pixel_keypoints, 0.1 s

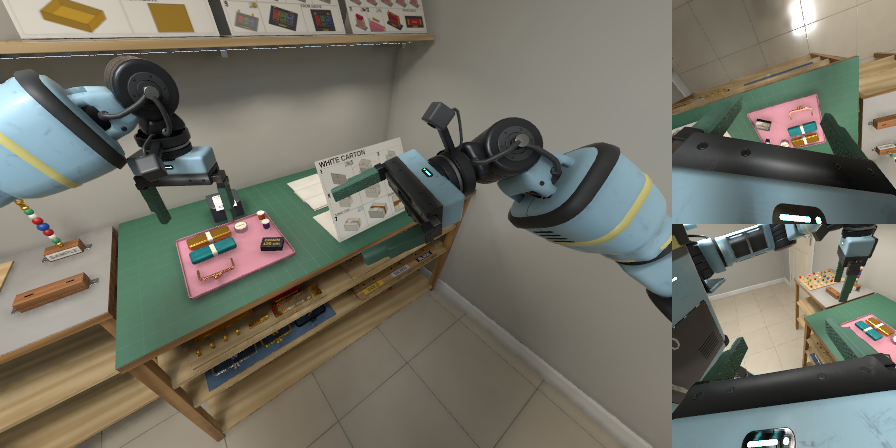R 25 -5 330, -91 42 2, -30 -69 66, 110. L -255 -17 456, 0 78 62, -100 4 -4, 110. Base. Camera 624, 0 -78 -62

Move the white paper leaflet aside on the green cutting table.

R607418511533474440512417521 L335391499326486499397482499
